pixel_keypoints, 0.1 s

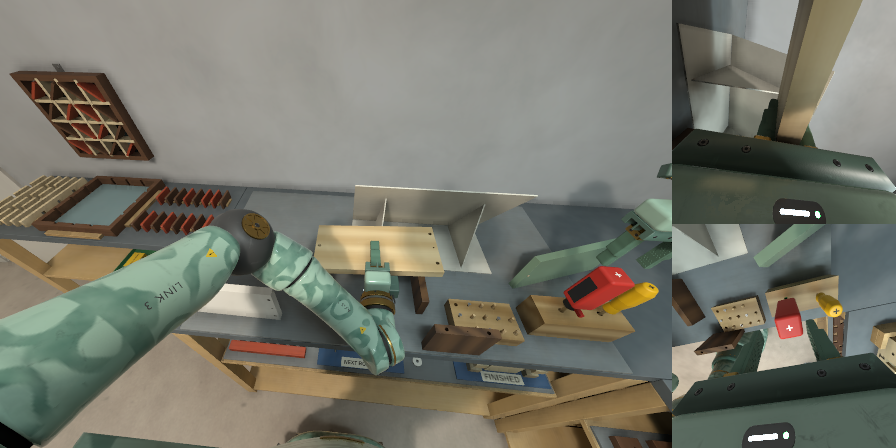R 523 63 432, 0 69 72, 100 6 -5, 60. L 90 60 564, 8 -72 69, -5 -69 -72, 18. Base. Head 5 46. Camera 625, 0 -70 -72

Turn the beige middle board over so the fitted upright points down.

R857478499 L536619547536545553535553529 B500500500
